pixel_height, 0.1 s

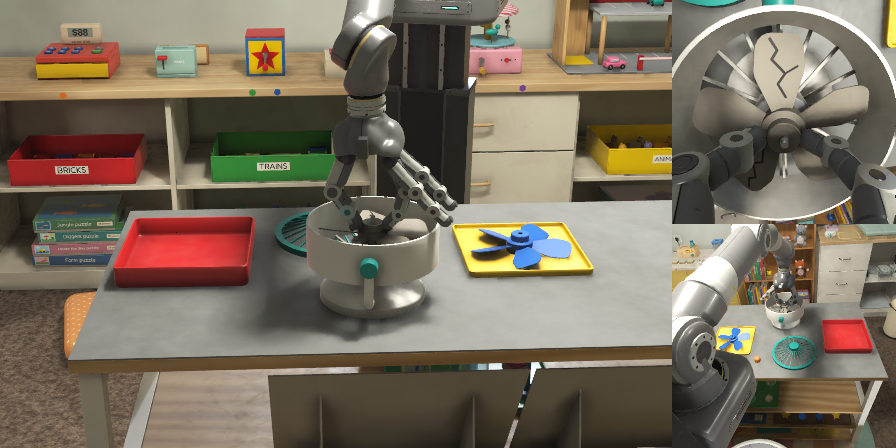R 55 604 1508, 5 100 -1, 98 -5 -16, 31, tips 0 -29 176, 30 124 157, 0 25 178, -30 120 161. Base. Camera 747, 0 38 93, 100 1 0

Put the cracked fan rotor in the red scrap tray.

R371216142500500500483t500516494i500493506m500473489r500495504 B500500500
